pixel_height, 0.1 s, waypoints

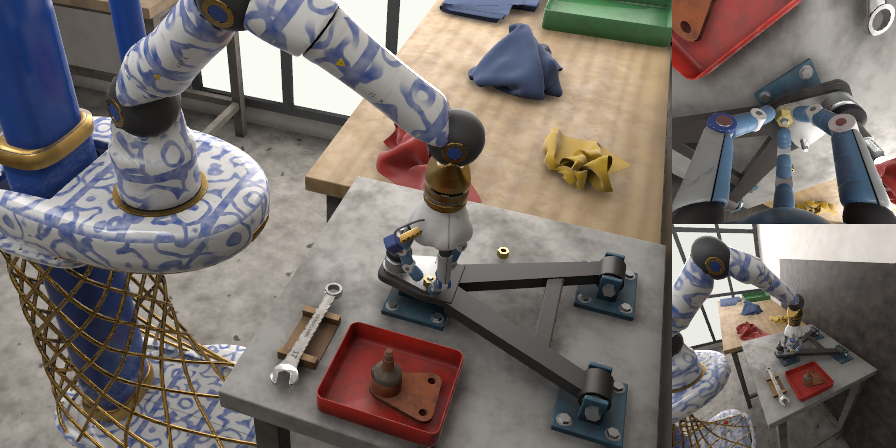R 146 726 782, -3 100 4, -12 -4 99, 24, tips 0 -20 146, 17 10 146, -17 10 146. Base. Camera 801, 0 62 78, 100 0 0

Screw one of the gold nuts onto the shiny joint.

R430276074502399496499t500500500i500500500m500500500 B500500500
